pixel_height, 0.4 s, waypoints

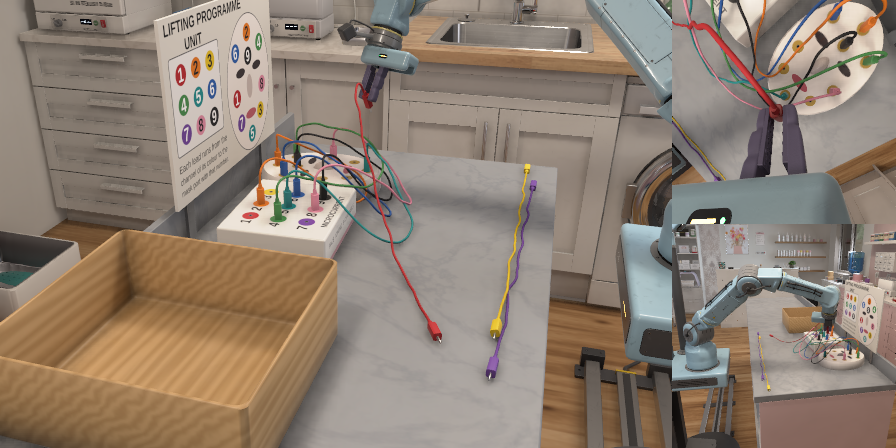R 56 363 1301, -33 87 -37, -75 0 66, 11. Base. Camera 554, 0 44 90, 100 0 0

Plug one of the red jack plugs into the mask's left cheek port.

R343103173468510530489
